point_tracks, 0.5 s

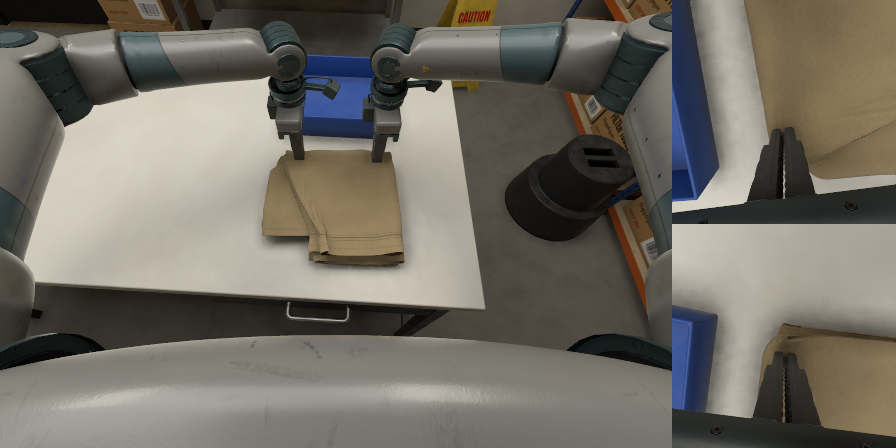R 98 -164 756, 0 46 89, 0 89 -46, 4. L -89 -170 759, 1 45 89, 0 89 -45, 4. Base. Head 0 63. Camera 1457, 0 -45 -89
0: (382.8, 116.4, 0.649)
1: (375.7, 150.6, 0.761)
2: (376.3, 158.4, 0.750)
10: (291.7, 114.0, 0.652)
11: (297.9, 156.0, 0.754)
12: (298.4, 148.2, 0.765)
base: (0.000, 0.000, 0.000)
head: (0.001, 1.097)

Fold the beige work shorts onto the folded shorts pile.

0: (385.0, 110.3, 0.633)
1: (377.3, 144.8, 0.747)
2: (378.1, 154.8, 0.733)
10: (290.5, 107.2, 0.636)
11: (296.5, 152.0, 0.736)
12: (297.2, 142.2, 0.749)
